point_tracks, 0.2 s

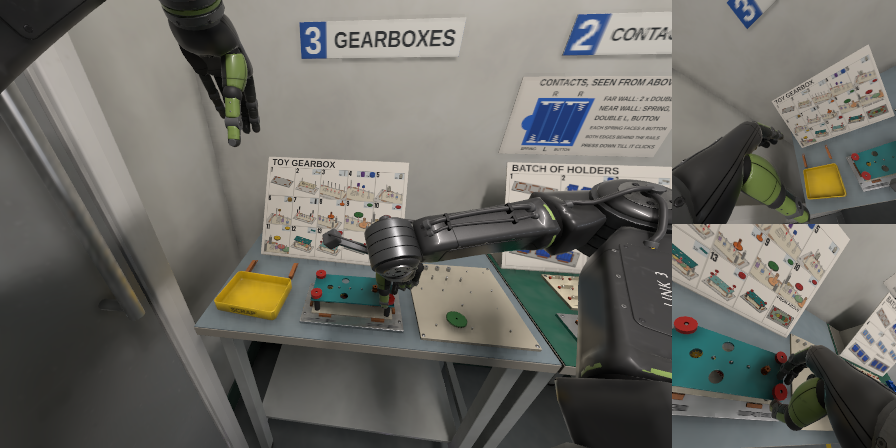R 110 150 511, 1 87 49, 44 -45 78, 30, tips 16 24 124, 24 69 125, 6 69 125, -10 41 66, -22 39 59. L -139 -142 368, 0 87 49, 10 49 -87, 96, tips 15 12 123, 21 -106 124, 4 -106 125, -13 -107 122, -28 -104 102. Base. Camera 446, 0 -87 -50
0: (393.2, 247.5, 0.452)
1: (383.9, 302.4, 0.491)
2: (390.2, 286.4, 0.530)
3: (0.016, 0.024, 0.124)
4: (0.024, 0.069, 0.125)
5: (0.006, 0.069, 0.125)
6: (-0.010, 0.041, 0.066)
7: (-0.022, 0.039, 0.059)
10: (226.0, 29.8, 0.309)
11: (233.1, 136.3, 0.317)
12: (251.2, 124.4, 0.418)
13: (0.015, 0.012, 0.123)
14: (0.021, -0.106, 0.124)
15: (0.004, -0.106, 0.125)
16: (-0.013, -0.107, 0.122)
17: (-0.028, -0.104, 0.102)
base: (0.000, 0.000, 0.000)

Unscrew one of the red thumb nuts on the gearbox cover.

0: (392.7, 247.3, 0.452)
1: (379.4, 299.8, 0.498)
2: (395.3, 288.8, 0.524)
4: (0.024, 0.068, 0.125)
5: (0.006, 0.070, 0.125)
6: (-0.010, 0.041, 0.065)
10: (226.0, 30.1, 0.309)
11: (233.1, 136.5, 0.318)
12: (251.2, 124.6, 0.418)
